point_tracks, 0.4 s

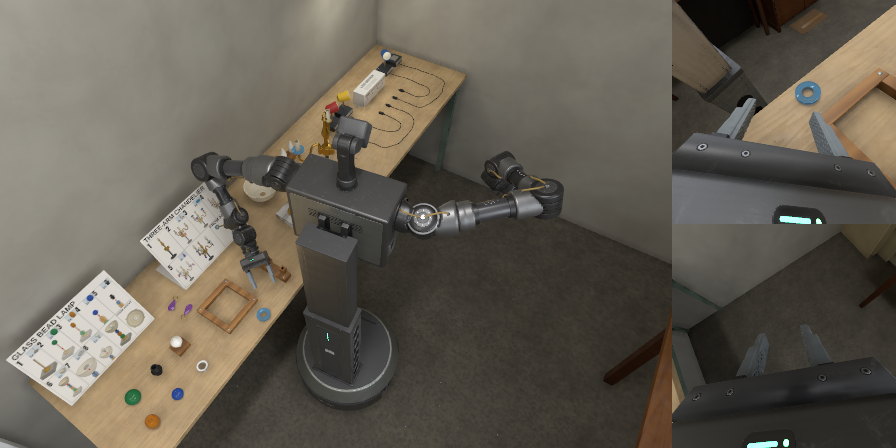R 689 -142 1845, 53 13 84, 60 64 -48, 46. L -296 240 1881, 37 93 8, -92 34 21, 76. Base. Camera 1752, -4 -59 -80
0: (498.8, 181.6, 1.745)
1: (499.5, 182.9, 1.861)
2: (512.2, 192.9, 1.829)
10: (251.9, 254.6, 1.871)
11: (252.8, 285.1, 1.891)
12: (273.3, 277.7, 1.871)
base: (0.000, 0.000, 0.000)

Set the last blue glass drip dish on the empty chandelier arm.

0: (498.9, 181.6, 1.745)
1: (499.5, 182.9, 1.861)
2: (512.2, 192.9, 1.829)
10: (244.4, 263.1, 1.855)
11: (246.7, 294.3, 1.866)
12: (268.1, 283.9, 1.875)
